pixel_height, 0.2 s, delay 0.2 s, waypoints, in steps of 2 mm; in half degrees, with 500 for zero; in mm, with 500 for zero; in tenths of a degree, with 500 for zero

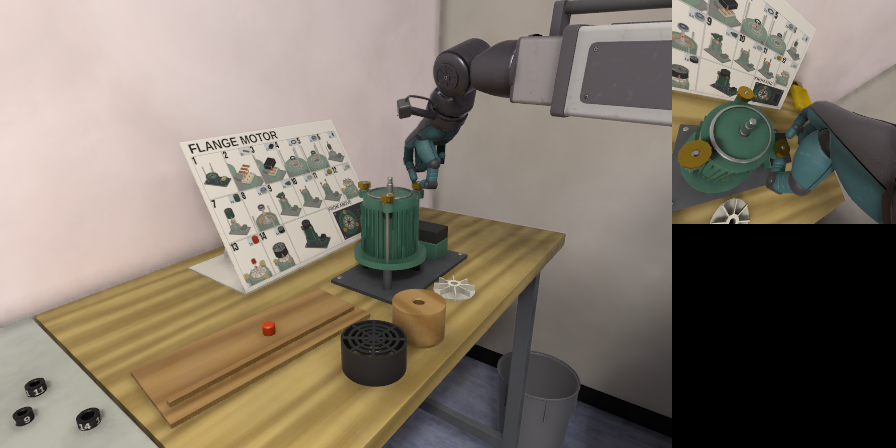R 145 200 766, 0 100 0, -22 0 98, 13, tips 17 24 106, 17 71 106, 7 33 74, -8 29 68, -17 30 60. Base. Camera 1194, -1 33 94, 100 4 0

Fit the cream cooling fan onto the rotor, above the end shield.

R419165515500500500501t500500498i500499500m499504512r500502505l500502509 B501500500
